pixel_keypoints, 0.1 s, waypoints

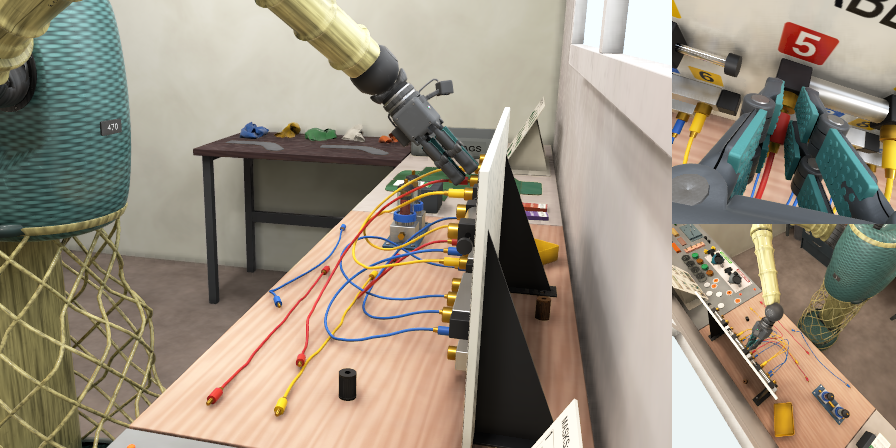R 220 -99 1206, 67 74 3, -25 26 -93, 13. Camera 527, 0 -96 -27

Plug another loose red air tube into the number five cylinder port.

R588343498635416491634419501
